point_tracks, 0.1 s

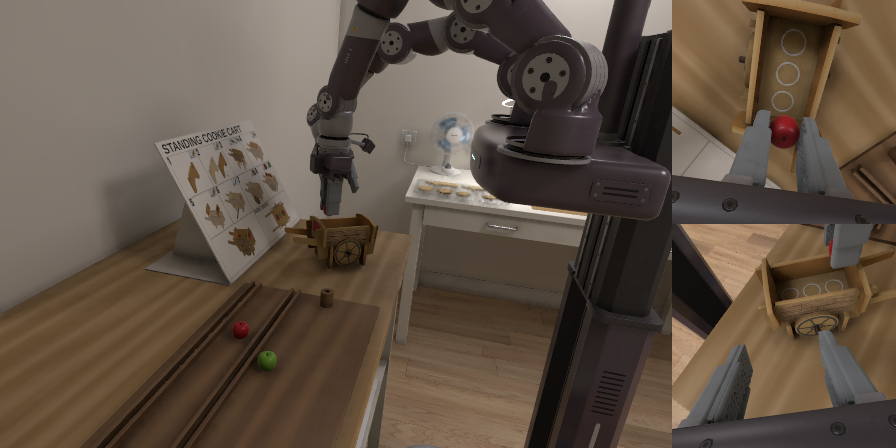R 14 -91 1140, 24 87 -44, -93 7 -37, 60. L -14 -37 1008, -7 94 34, 36 34 -87, 26. Base. Camera 432, 7 -94 -33
0: (329.4, 147.3, 1.193)
1: (355.3, 185.3, 1.154)
2: (325.4, 186.5, 1.125)
10: (332.5, 151.4, 0.968)
11: (332.5, 209.2, 0.988)
12: (325.1, 202.7, 1.028)
base: (0.000, 0.000, 0.000)

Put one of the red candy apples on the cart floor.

0: (329.3, 147.3, 1.193)
1: (355.2, 185.3, 1.154)
2: (325.4, 186.5, 1.125)
10: (332.2, 154.5, 0.970)
11: (332.0, 212.0, 0.992)
12: (325.0, 205.8, 1.029)
